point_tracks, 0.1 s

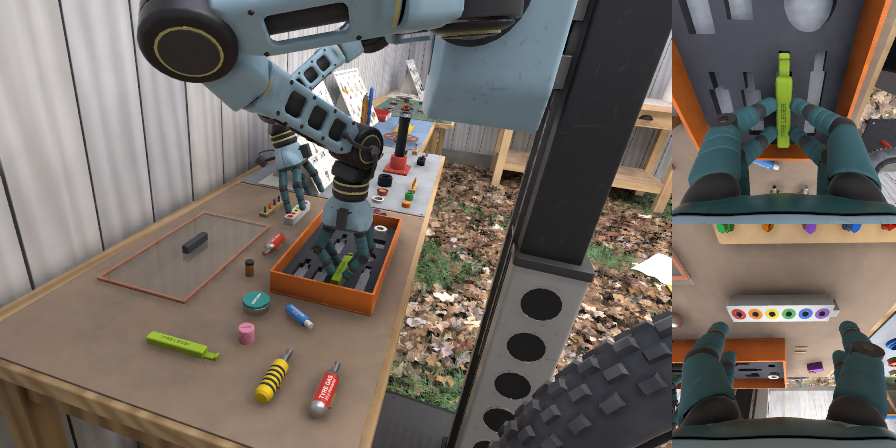R -75 -65 1002, 31 91 29, 29 -38 88, 112, tips 19 -66 131, 19 66 131, -19 66 131, -19 -66 131. L 11 74 736, -8 90 42, 96 19 -22, 11, tips 18 13 131, 19 -14 131, -19 -14 131, -19 13 131. Base. Camera 422, 8 -90 -42
0: (287.1, 149.2, 0.968)
1: (293.7, 205.6, 0.945)
2: (313.3, 188.1, 1.060)
3: (0.019, -0.066, 0.131)
4: (0.019, 0.066, 0.131)
5: (-0.019, 0.066, 0.131)
6: (-0.019, -0.066, 0.131)
10: (347.9, 202.4, 0.686)
11: (349.7, 266.3, 0.733)
12: (333.1, 262.6, 0.739)
13: (0.018, 0.013, 0.131)
14: (0.019, -0.014, 0.131)
15: (-0.019, -0.014, 0.131)
16: (-0.019, 0.013, 0.131)
base: (0.000, 0.000, 0.000)

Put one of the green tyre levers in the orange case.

10: (348.3, 205.9, 0.688)
11: (347.2, 268.6, 0.737)
12: (336.5, 266.3, 0.741)
13: (0.018, 0.005, 0.128)
14: (0.019, -0.001, 0.126)
15: (-0.019, -0.001, 0.126)
16: (-0.019, -0.001, 0.126)
